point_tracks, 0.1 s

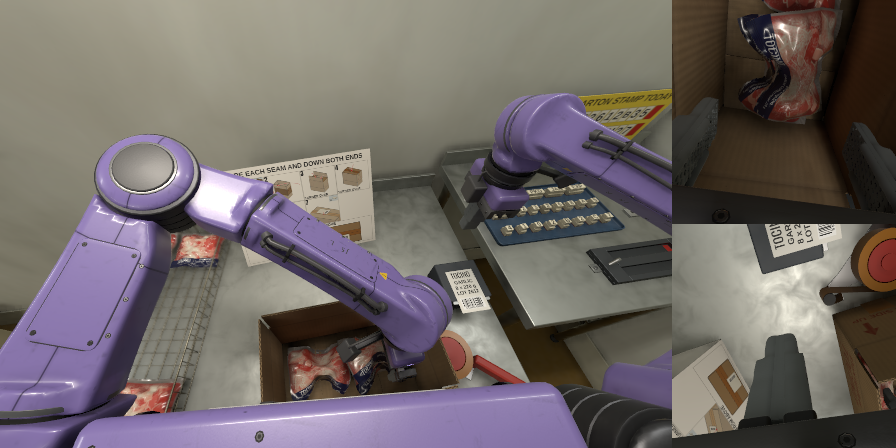R 263 -3 504, 0 59 81, 7 81 -59, 0. L 100 232 492, 1 58 81, -19 -80 58, 94. Base. Head -4 54. Camera 733, 0 -59 -81
0: (500.5, 176.4, 0.407)
1: (466.7, 217.2, 0.509)
2: (470.5, 225.4, 0.498)
10: (398.9, 328.1, 0.395)
11: (378.3, 314.1, 0.525)
12: (396.3, 377.6, 0.459)
base: (0.000, 0.000, 0.000)
head: (-0.069, 0.944)

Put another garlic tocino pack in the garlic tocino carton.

0: (500.6, 176.4, 0.407)
1: (466.8, 217.3, 0.510)
2: (470.6, 225.4, 0.498)
10: (403.8, 310.3, 0.330)
11: (378.6, 300.1, 0.460)
12: (399.5, 371.7, 0.394)
